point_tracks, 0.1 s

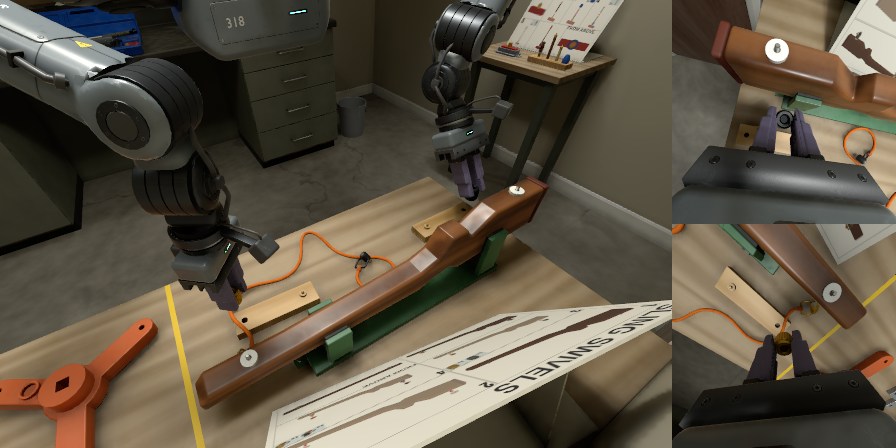R -159 107 482, 5 73 68, -16 68 -71, 24. L 270 -71 628, 33 91 24, -84 40 -37, 23. Camera 528, -5 -73 -68
0: (205.1, 238.3, 0.400)
1: (236.3, 281.2, 0.497)
2: (225.0, 305.3, 0.466)
10: (456.3, 127.7, 0.599)
11: (463.2, 191.0, 0.620)
12: (477.7, 183.3, 0.636)

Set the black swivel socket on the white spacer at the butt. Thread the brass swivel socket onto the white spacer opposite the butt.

0: (195.5, 249.5, 0.356)
1: (227.3, 301.5, 0.445)
2: (224.1, 314.2, 0.430)
10: (465.3, 111.4, 0.580)
11: (476.0, 175.2, 0.605)
12: (482.9, 171.6, 0.613)
